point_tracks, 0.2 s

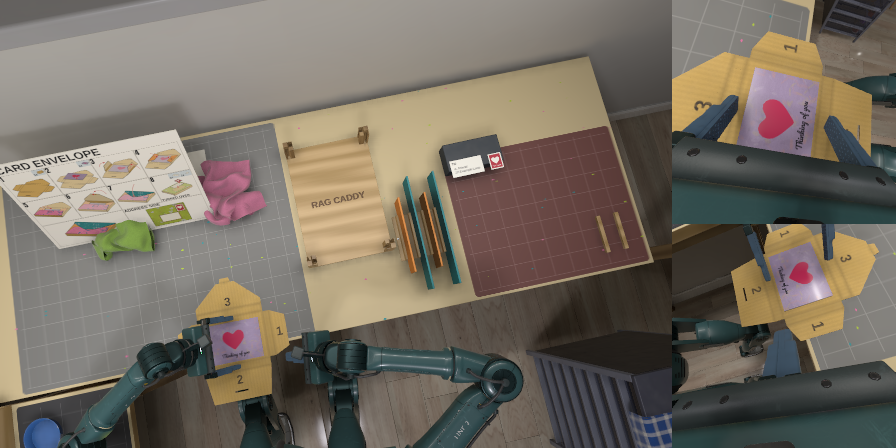R -104 314 1159, -66 19 73, -10 -98 17, 0. L -263 298 1224, 63 1 77, 19 97 -16, 110. Base. Camera 2092, 0 -16 -99
0: (323.5, 355.7, 1.072)
1: (291.3, 359.6, 1.157)
2: (290.6, 351.0, 1.161)
10: (188.7, 351.4, 1.131)
11: (234.2, 368.3, 1.214)
12: (226.1, 316.1, 1.235)
base: (0.000, 0.000, 0.000)

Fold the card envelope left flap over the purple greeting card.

0: (323.5, 355.7, 1.072)
1: (291.3, 359.7, 1.157)
2: (290.6, 350.9, 1.161)
10: (178.3, 353.7, 1.103)
11: (225.5, 370.8, 1.186)
12: (217.4, 317.4, 1.207)
